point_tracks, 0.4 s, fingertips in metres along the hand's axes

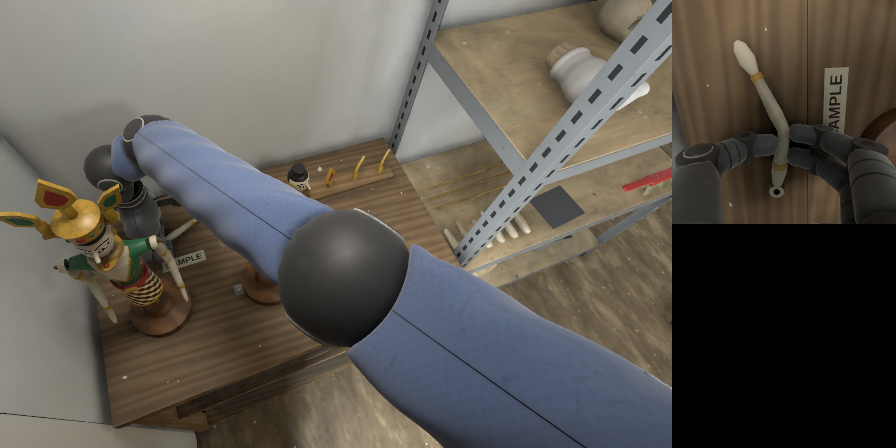R -388 40 859, -9 49 87, 28 85 -45, 9, tips 0 -18 158, 15 14 160, -15 14 160. Base. Camera 801, 9 -49 -87
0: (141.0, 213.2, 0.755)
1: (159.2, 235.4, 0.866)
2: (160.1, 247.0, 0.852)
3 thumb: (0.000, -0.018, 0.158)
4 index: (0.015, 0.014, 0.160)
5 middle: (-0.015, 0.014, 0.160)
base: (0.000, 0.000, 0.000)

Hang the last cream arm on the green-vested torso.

0: (140.3, 212.4, 0.752)
1: (158.8, 236.7, 0.861)
2: (159.5, 244.5, 0.852)
3 thumb: (0.000, -0.014, 0.156)
4 index: (0.015, 0.011, 0.158)
5 middle: (-0.015, 0.010, 0.158)
